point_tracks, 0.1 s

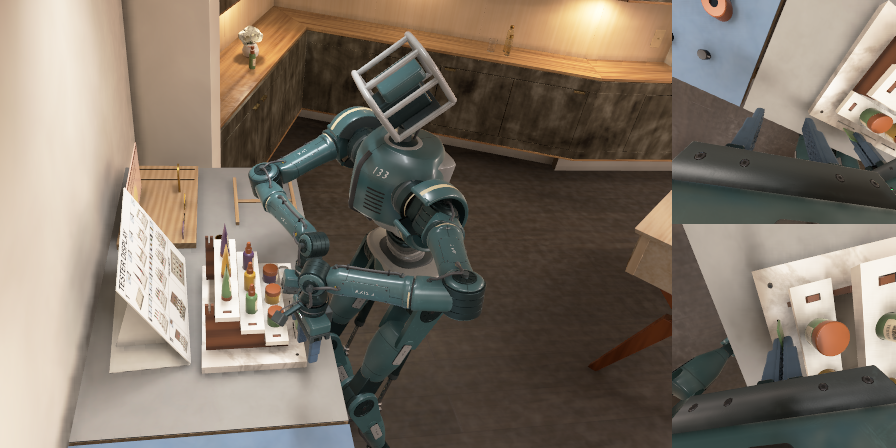R -101 236 1607, -23 89 40, -96 -12 -27, 2. L -65 279 1398, -10 81 57, -41 -56 72, 54. Base. Camera 1188, 10 -81 -58
0: (305.7, 274.2, 1.559)
1: (300.3, 313.9, 1.610)
2: (292.1, 313.2, 1.604)
10: (310.7, 307.4, 1.329)
11: (300.4, 334.9, 1.425)
12: (312.7, 358.0, 1.372)
base: (0.000, 0.000, 0.000)

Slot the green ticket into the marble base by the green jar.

0: (305.0, 280.0, 1.570)
1: (299.2, 319.3, 1.620)
2: (291.8, 318.7, 1.615)
10: (310.6, 307.5, 1.329)
11: (300.4, 335.0, 1.425)
12: (312.6, 358.1, 1.372)
